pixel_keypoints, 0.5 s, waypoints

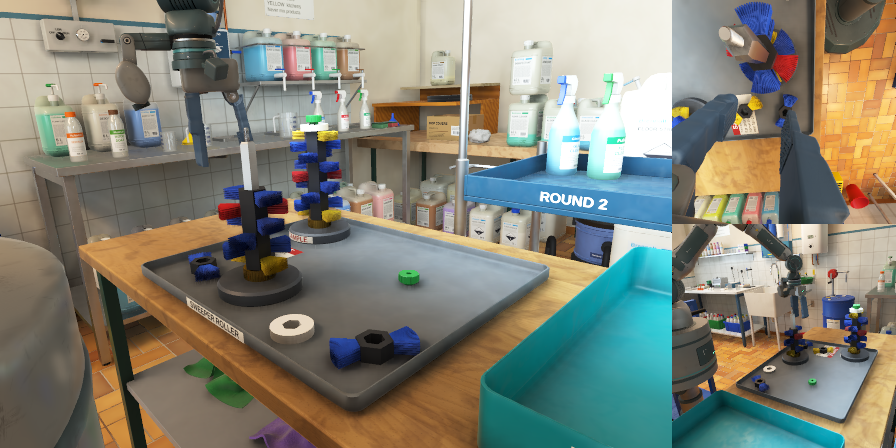R -205 -105 717, 4 96 28, -93 14 -34, 56. Camera 303, -4 -96 -28

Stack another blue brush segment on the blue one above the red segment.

R341406599372503595328513595
